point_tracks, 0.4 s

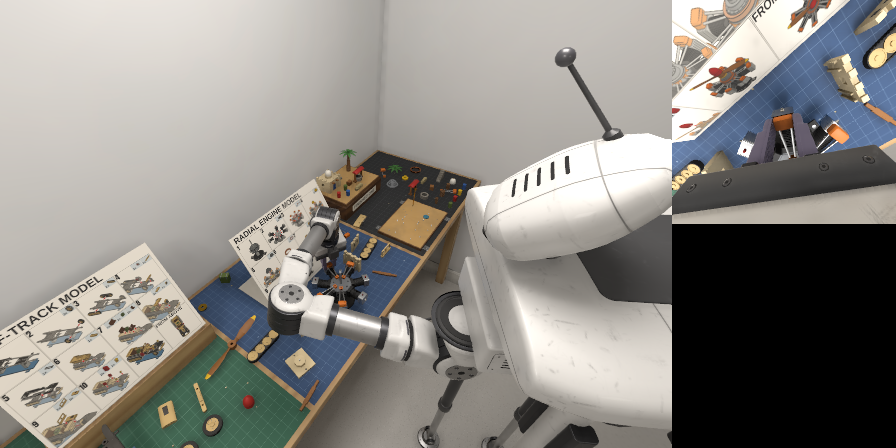R -24 141 1168, 0 71 71, 89 -33 33, 25. Base. Camera 965, -3 -76 -65
0: (327.3, 240.2, 1.083)
1: (322.2, 265.7, 1.160)
2: (333.8, 260.9, 1.175)
base: (0.000, 0.000, 0.000)

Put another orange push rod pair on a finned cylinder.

0: (327.3, 240.2, 1.083)
1: (320.6, 266.3, 1.158)
2: (335.3, 260.2, 1.177)
